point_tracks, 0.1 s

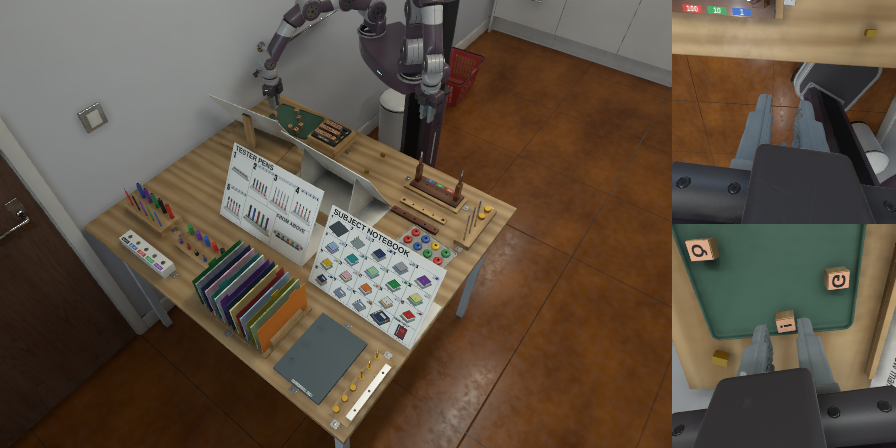R -280 -549 2218, 4 64 76, -43 70 -57, 25. L 341 -403 1813, 4 63 77, -70 -54 48, 23. Base. Camera 1420, -3 -64 -77
0: (270.6, 81.2, 2.127)
1: (276.7, 101.1, 2.231)
2: (271.8, 106.6, 2.206)
10: (429.1, 88.7, 1.721)
11: (421.2, 113.3, 1.824)
12: (430.2, 118.2, 1.803)
base: (0.000, 0.000, 0.000)

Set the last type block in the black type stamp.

0: (270.7, 82.9, 2.134)
1: (276.7, 102.7, 2.238)
2: (271.8, 108.2, 2.213)
10: (429.1, 88.7, 1.721)
11: (421.1, 113.3, 1.824)
12: (430.2, 118.2, 1.803)
